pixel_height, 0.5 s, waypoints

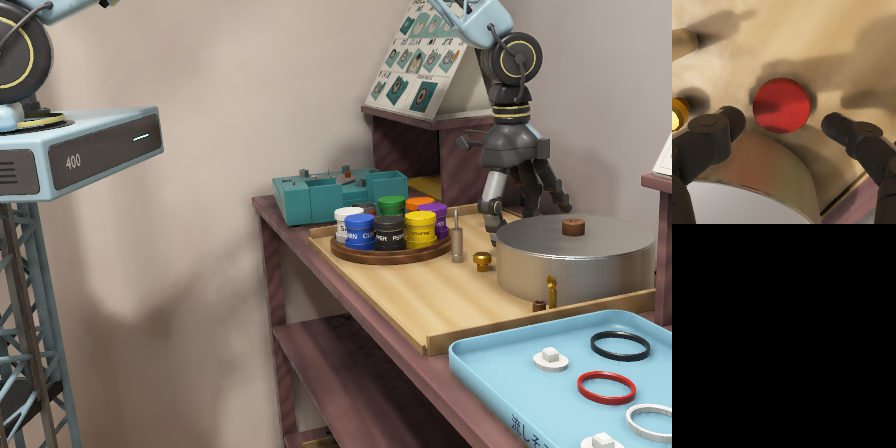R 272 345 1185, 0 100 0, 70 -1 71, 60, tips 0 -43 176, 30 124 157, 0 41 178, -30 124 158. Camera 402, -2 26 97, 100 7 0

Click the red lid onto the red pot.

R512239034500500500499t500502500i500500500m500500500r500501499
